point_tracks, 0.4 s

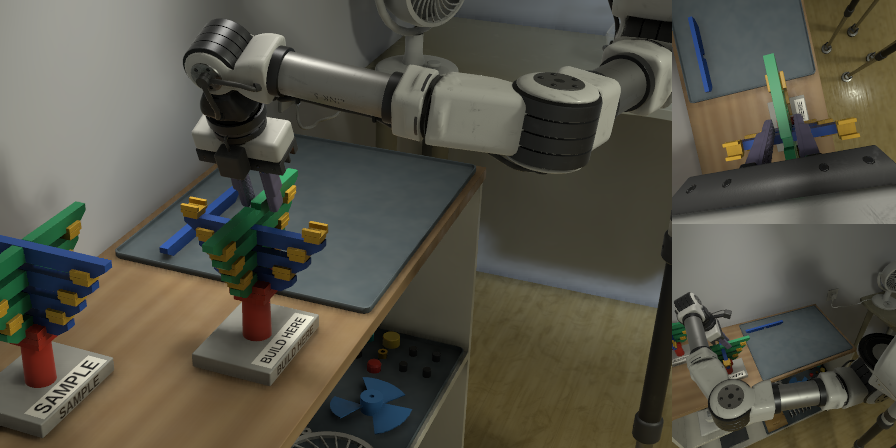R -93 -33 1383, 15 67 73, 92 18 -35, 28. Base. Camera 814, 1 -89 -46
0: (239.4, 125.3, 1.295)
1: (242.6, 193.1, 1.391)
2: (277.3, 199.7, 1.374)
base: (0.000, 0.000, 0.000)

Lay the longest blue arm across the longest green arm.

0: (239.0, 113.1, 1.288)
1: (242.2, 182.2, 1.384)
2: (277.1, 188.7, 1.367)
